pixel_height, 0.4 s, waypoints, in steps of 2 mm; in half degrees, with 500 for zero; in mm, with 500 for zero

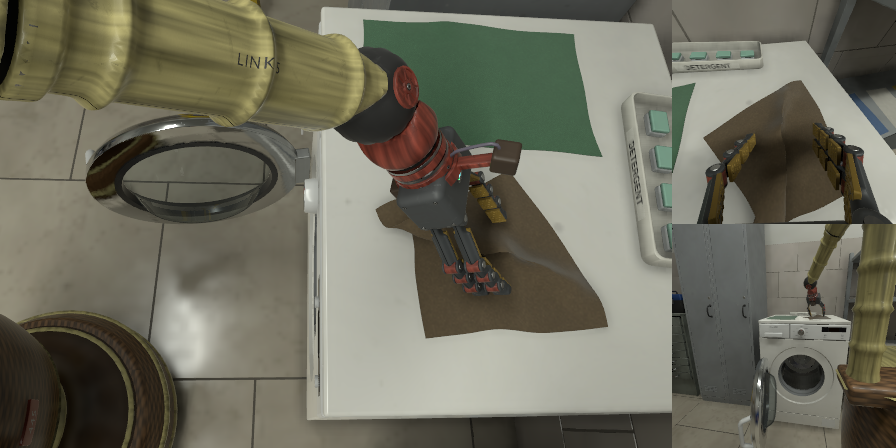R 238 555 198, 65 72 -23, -24 -9 -97, 90. Camera 1438, 8 92 37, 100 -8 0

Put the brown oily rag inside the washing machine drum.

R488249436
